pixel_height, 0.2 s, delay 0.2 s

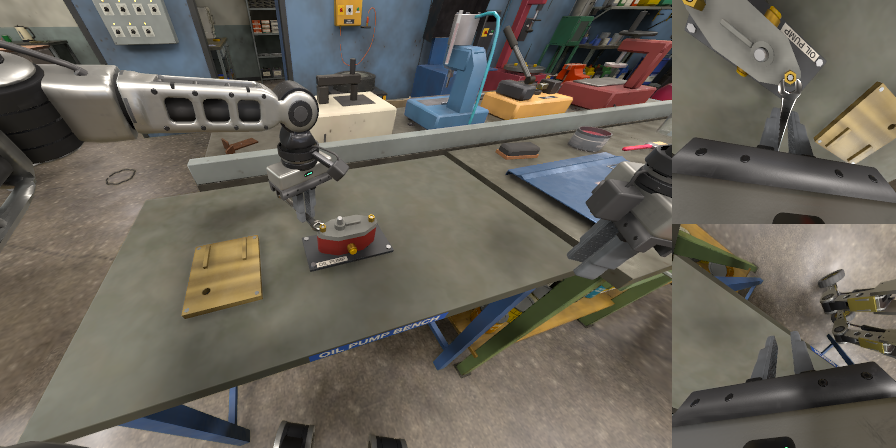R 343 249 189, 0 100 0, -38 0 -92, 20. L -65 311 364, -1 100 0, -76 -1 -65, 13. Base. Head 7 43. Camera 392, 0 69 73, 100 0 0

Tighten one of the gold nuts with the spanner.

R584260143500500500500 L312210081500531499487 B500500500
